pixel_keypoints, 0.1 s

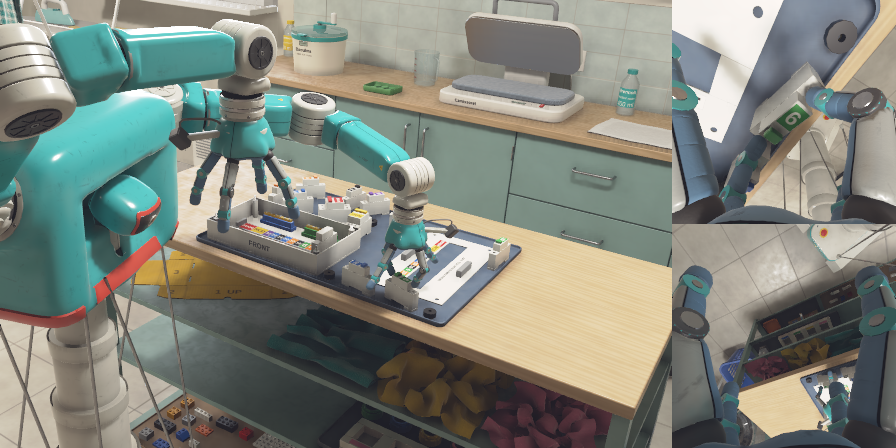R -128 -27 1011, -4 91 41, 25 -38 89, 126, tips 0 -73 123, 72 0 123, 0 72 123, -72 0 123. L 136 106 1472, -3 91 40, 65 32 -69, 49, tips 0 32 122, 93 0 111, 0 -31 122, -92 0 112. Base. Camera 756, 4 -91 -40

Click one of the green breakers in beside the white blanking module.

R406344500387499500426443500 L570499501576588504556572498t500497499i502500498m500504499r497500497 B500500500
